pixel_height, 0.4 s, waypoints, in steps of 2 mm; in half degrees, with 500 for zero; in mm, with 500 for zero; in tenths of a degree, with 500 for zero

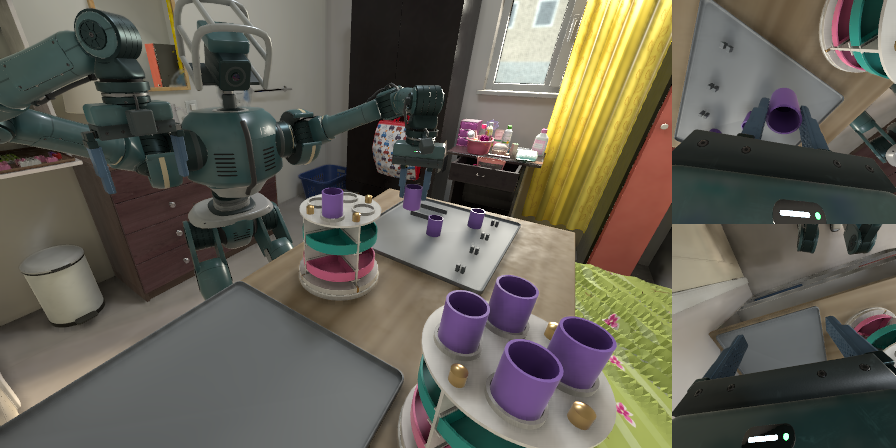R -324 173 506, 0 100 0, 64 0 77, 110. L 192 266 685, 0 100 0, -94 1 33, 41. Base. Camera 1240, 1 46 89, 100 -2 0

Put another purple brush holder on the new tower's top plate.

R148176534 L366166524500500500494 B500500500
